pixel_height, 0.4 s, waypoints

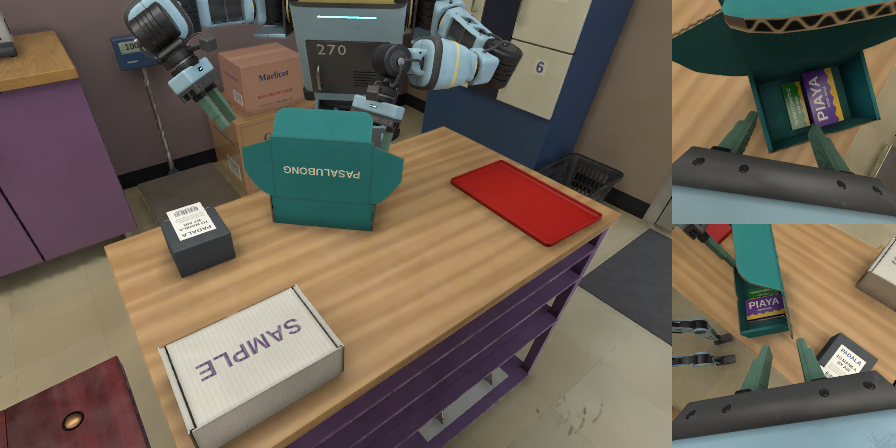R -234 372 817, 54 83 -12, -13 -6 -99, 35. L 68 473 854, -25 91 -34, -81 -1 58, 72. Base. Camera 624, 0 63 78, 100 0 0

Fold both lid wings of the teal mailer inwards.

R225118253 L411145185492556505495 B500500500
